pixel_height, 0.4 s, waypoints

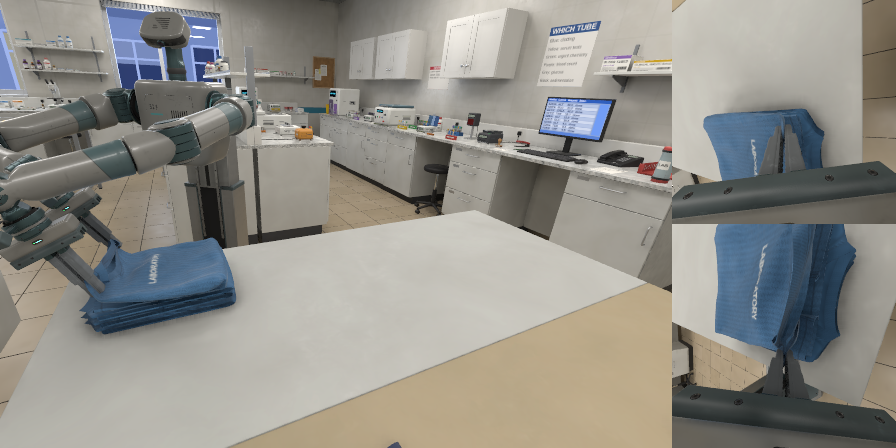R -619 439 842, 47 85 23, -78 52 -36, 5. L -527 437 624, 37 91 18, -83 41 -39, 5. Base. Camera 555, 1 38 92, 100 -4 0

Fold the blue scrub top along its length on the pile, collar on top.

R113245114501500499499 L093289116500500500499 B500500500
